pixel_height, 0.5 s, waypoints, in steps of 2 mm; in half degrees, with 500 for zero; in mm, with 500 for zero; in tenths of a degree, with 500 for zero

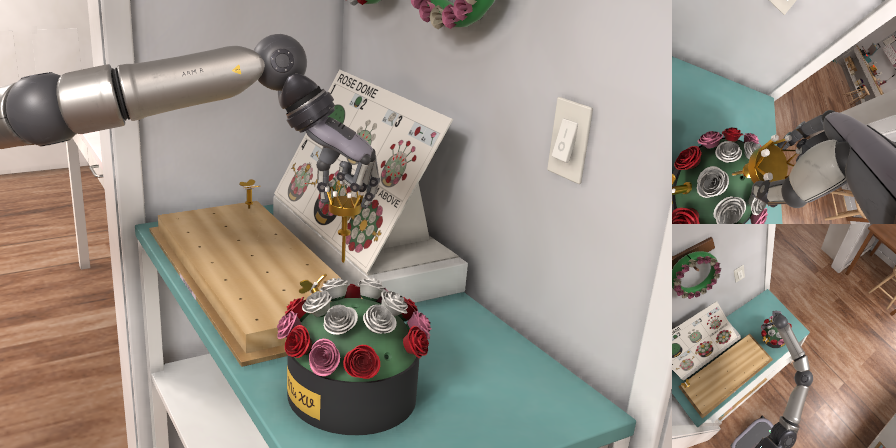R 27 373 977, -2 100 2, 98 3 -21, 28, tips 12 9 104, 13 62 105, 5 38 53, -9 36 47. Base. Camera 1503, 1 39 92, 100 -3 0

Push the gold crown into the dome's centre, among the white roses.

R361233547500498499484t501514498i501486497m500500500r500500500 B500500500
